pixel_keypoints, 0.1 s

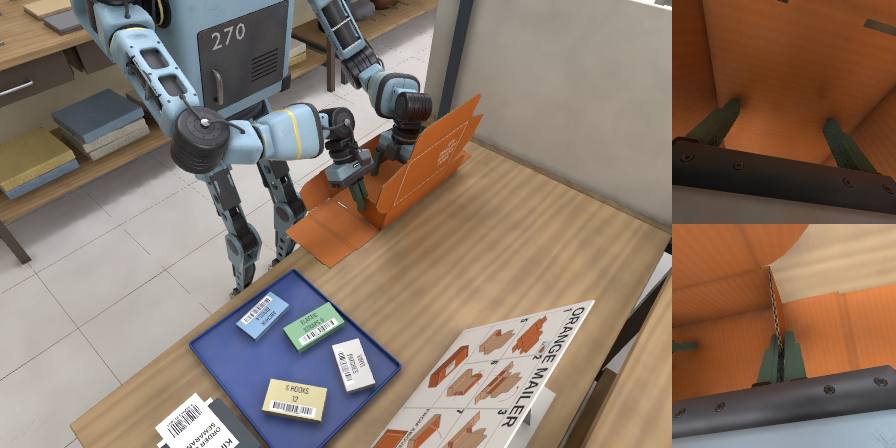R 66 -47 1077, 34 85 41, -69 52 -51, 4. L 146 -115 1191, -19 80 57, 71 51 -48, 99. Base. Camera 1582, 0 -69 -73

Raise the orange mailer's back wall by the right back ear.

R508410515529470516521480513 L566378506572455505536422507 B500500500
